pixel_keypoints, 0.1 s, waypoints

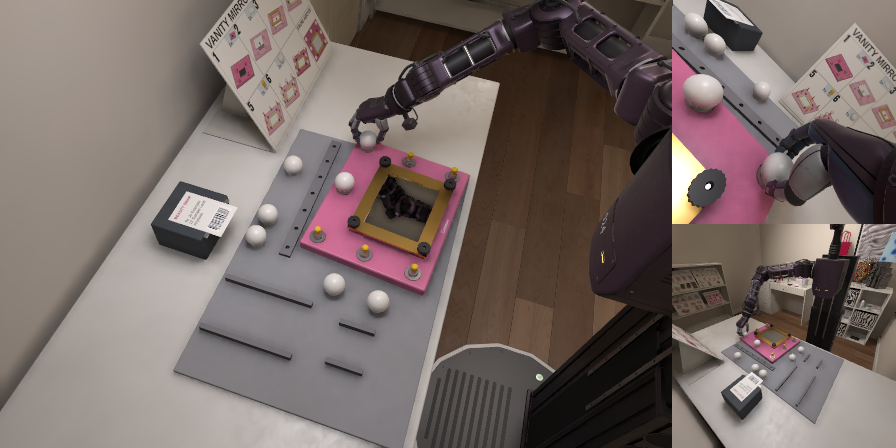R 72 -196 1212, -4 57 82, -96 -25 13, 31, tips 12 16 104, 21 59 105, 4 60 105, -8 36 47, -18 35 43. Base. Camera 943, 4 -57 -82

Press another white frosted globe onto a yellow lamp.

R539291474541357476526351475t503535486i497483495m500483493r500499500l501499501 B500500500
